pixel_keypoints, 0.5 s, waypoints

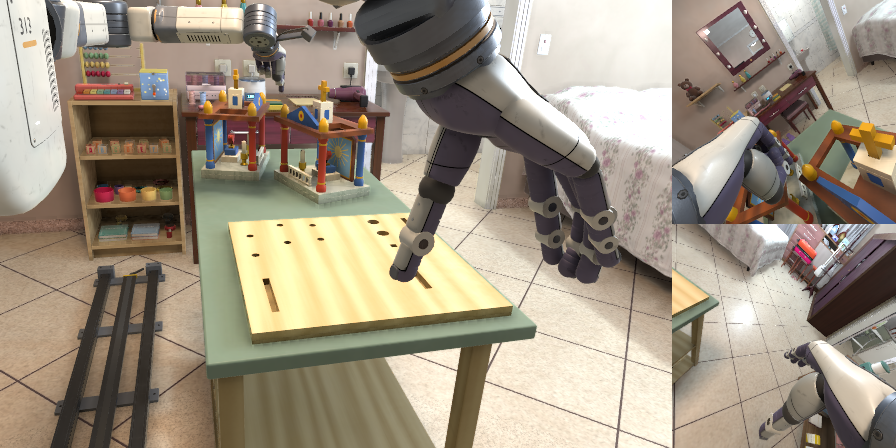R 102 23 360, -5 92 38, 96 -5 26, 96, tips 15 -12 123, 21 106 124, 4 106 125, -13 107 122, -28 104 102. L -140 -341 1329, 3 75 66, 1 66 -75, 0, tips 21 -44 80, 17 -46 124, 6 -43 74, -10 -40 66, -22 -39 59. Base. Camera 439, 5 -92 -38

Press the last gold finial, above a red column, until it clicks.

R679279501 L402185460410263462411257463t501501500i500499501m500500500r500500500l500500500 B500500500
